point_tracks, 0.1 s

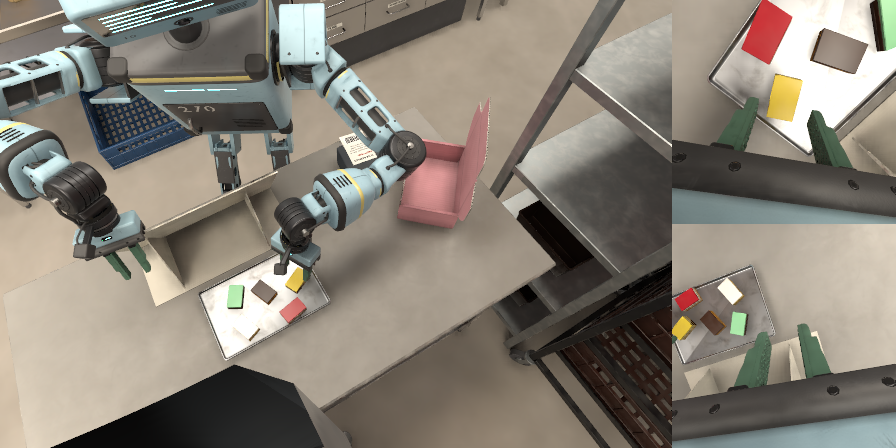R -413 93 813, 17 75 64, -92 36 -17, 30. L -101 116 996, -7 61 79, -84 -46 28, 54. Base. Camera 1010, -2 -47 -88
0: (103.0, 224.8, 0.736)
1: (147.1, 263.7, 0.817)
2: (122.6, 272.8, 0.808)
10: (294.6, 241.8, 0.901)
11: (283.2, 261.5, 1.006)
12: (307.2, 276.0, 0.985)
base: (0.000, 0.000, 0.000)

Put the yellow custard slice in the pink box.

10: (294.9, 245.2, 0.916)
11: (284.3, 264.3, 1.022)
12: (307.0, 278.0, 1.002)
